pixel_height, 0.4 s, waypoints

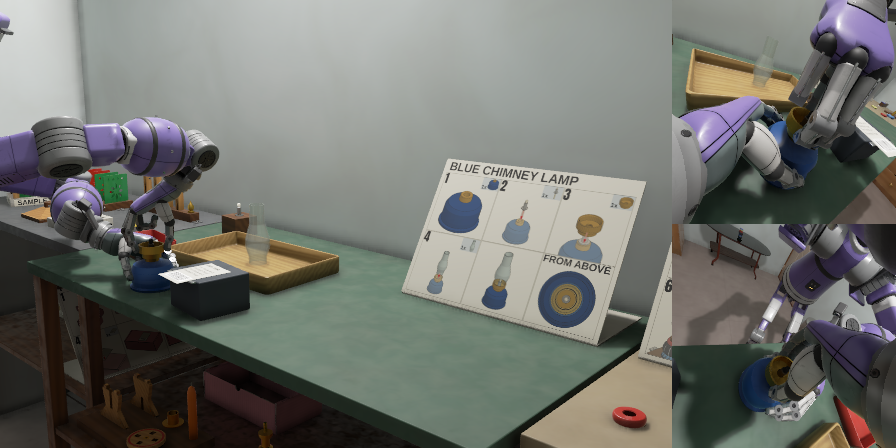R -387 392 1501, 1 100 0, -99 1 -11, 47, tips 15 15 125, 23 77 126, 7 78 126, -10 40 66. L -390 452 1510, 49 55 -68, -81 0 -58, 79, tips 15 1 124, 24 -92 126, 6 -93 125, -10 -43 56. Base. Camera 482, 0 22 97, 100 0 0

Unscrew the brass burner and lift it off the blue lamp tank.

R151244091500405500482t501518496i499490498m499490497r500500496 L151271030499499500485t501463497i498521500m499516499r500500500 B500500499
